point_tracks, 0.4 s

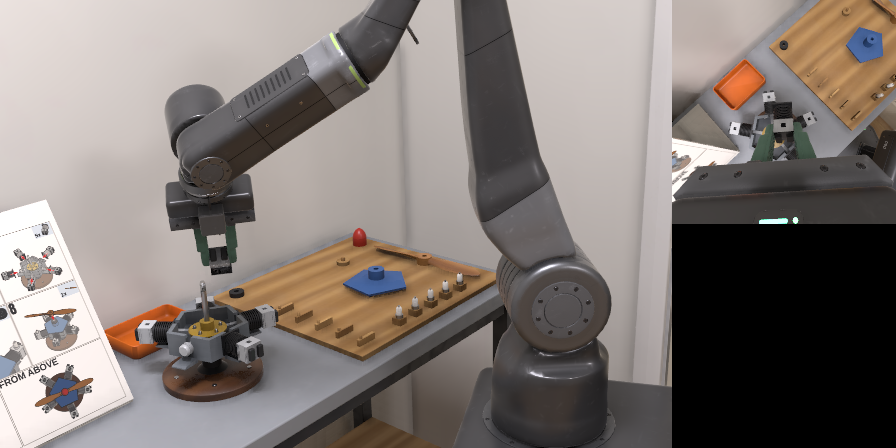R -163 41 1192, 1 73 68, 99 -12 10, 25. Base. Camera 1424, -6 -94 -33
0: (207.6, 187.2, 1.110)
1: (201.2, 254.7, 1.190)
2: (234.0, 250.7, 1.195)
base: (0.000, 0.000, 0.000)

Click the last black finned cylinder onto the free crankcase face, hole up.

0: (122.8, 243.3, 1.001)
1: (159.4, 274.0, 1.112)
2: (173.7, 274.7, 1.106)
base: (0.000, 0.000, 0.001)
